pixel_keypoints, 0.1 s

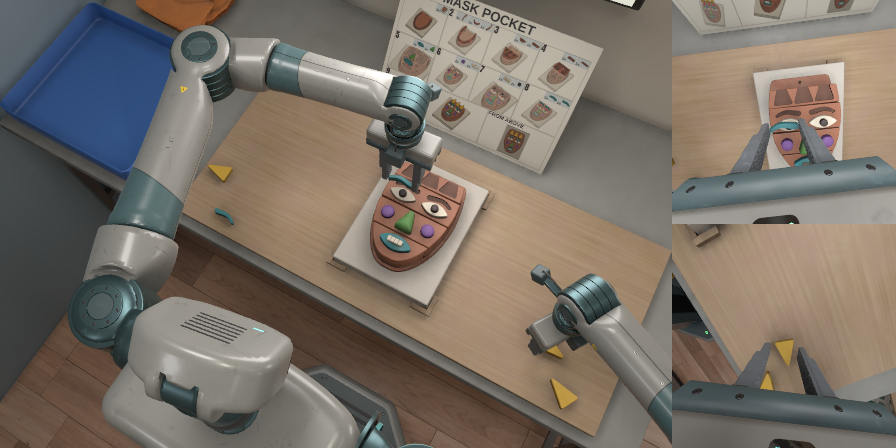R 404 222 1193, 8 39 92, 89 -44 11, 50. L 131 -91 1250, 7 40 91, 88 41 -25, 53. Base. Camera 1264, -8 -39 -92

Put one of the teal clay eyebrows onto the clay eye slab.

R726649500 L573386511586441511557420510 B500500500
